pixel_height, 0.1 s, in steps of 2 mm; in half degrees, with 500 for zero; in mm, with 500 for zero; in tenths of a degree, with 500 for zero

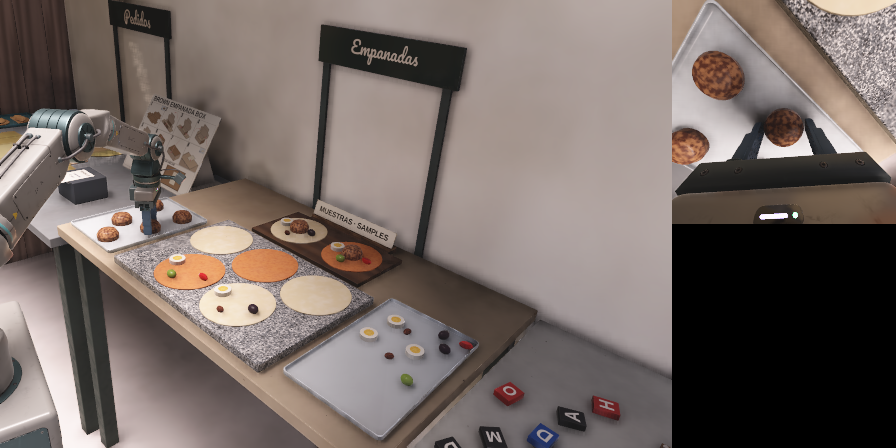R -457 649 1298, 0 100 0, 12 0 -99, 59. Base. Camera 1489, 4 42 91, 100 -9 0

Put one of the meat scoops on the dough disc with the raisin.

R149224420500500500497
